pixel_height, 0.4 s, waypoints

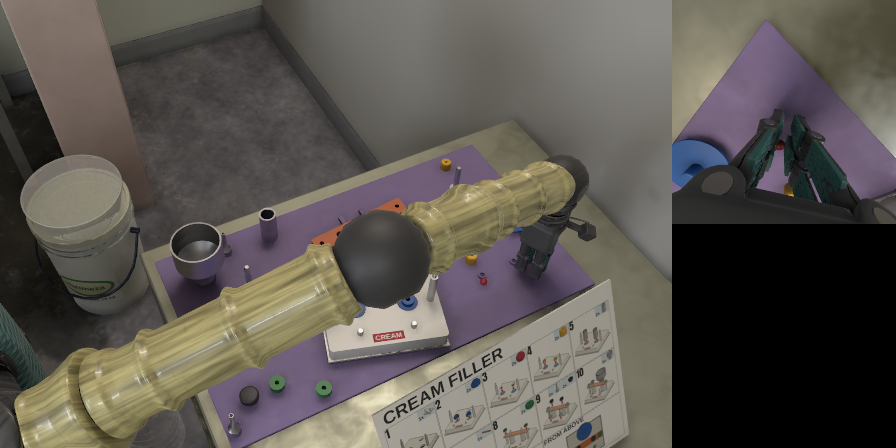R 375 1093 807, 0 100 0, -60 0 -80, 12. Base. Camera 1132, 0 77 64, 100 0 0

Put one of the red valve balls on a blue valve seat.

R480249137500500500498 B500500500
